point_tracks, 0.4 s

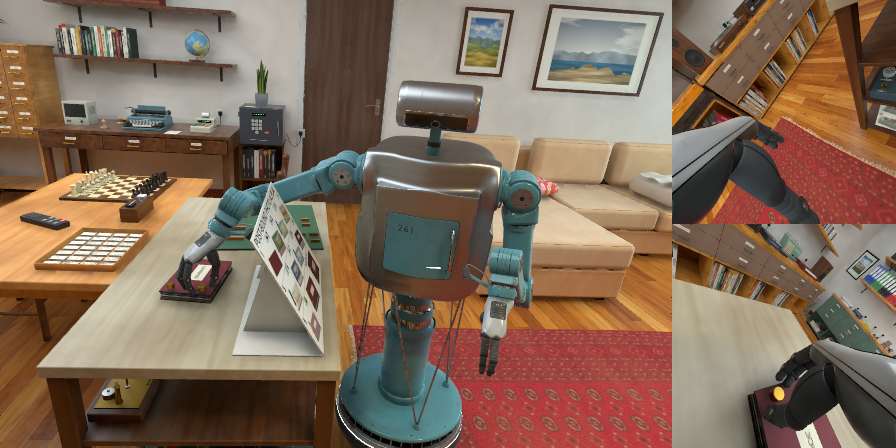R -340 154 1067, -6 93 36, -81 17 -56, 36, tips 15 21 124, 23 72 126, 7 72 125. L 359 307 1020, -2 86 50, 27 -48 83, 96, tips 15 12 123, 21 -106 124, 4 -106 125. Base. Camera 1388, 6 -93 -36
0: (197.7, 240.4, 1.024)
1: (211.4, 281.3, 1.083)
2: (189.5, 286.7, 1.052)
3: (0.015, 0.021, 0.124)
4: (0.023, 0.072, 0.126)
5: (0.007, 0.072, 0.125)
10: (493.6, 312.4, 0.960)
11: (482.9, 333.3, 1.069)
12: (484.0, 368.5, 0.972)
13: (0.015, 0.012, 0.123)
14: (0.021, -0.106, 0.124)
15: (0.004, -0.106, 0.125)
base: (0.000, 0.000, 0.000)

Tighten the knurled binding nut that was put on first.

0: (192.6, 216.1, 1.009)
1: (207.4, 257.7, 1.073)
2: (186.1, 264.1, 1.037)
4: (0.023, 0.072, 0.125)
